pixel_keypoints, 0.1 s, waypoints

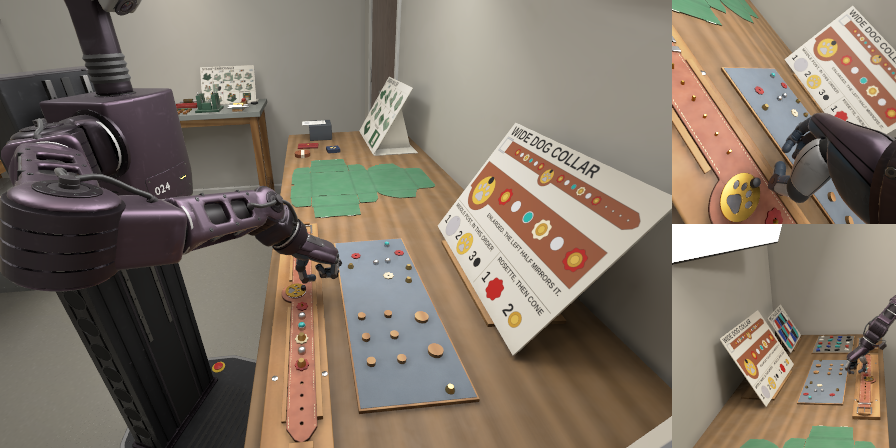R -30 109 674, 3 88 47, 93 -20 32, 7, tips 15 25 90, 15 53 92, 6 37 62, -8 34 55, -18 33 50. Camera 1339, -4 -88 -48

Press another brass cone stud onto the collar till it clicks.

R501480576496560570510555570t500499499i500500500m500500500r500500500l501500499
